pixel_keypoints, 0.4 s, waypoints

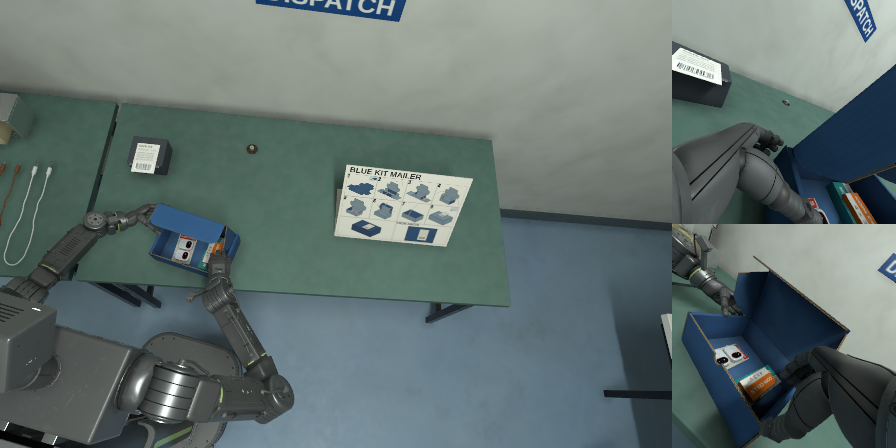R -379 139 1307, -26 19 95, -5 -98 18, 53, tips 12 6 105, 17 72 105, 3 72 105, -10 72 102, -23 74 91. L -572 -10 1394, 86 41 31, -22 84 -50, 81, tips 18 10 104, 18 -89 104, 3 -90 106, -10 -90 102, -24 -88 86. Base. Camera 2227, 12 -36 -93

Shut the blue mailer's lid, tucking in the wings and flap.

R410561508393584495397544498t500499500i500500500m500500500r500500500l500500500 L293472502323514503335477502t484497499i500500500m500500500r500500500l500500500 B500500500
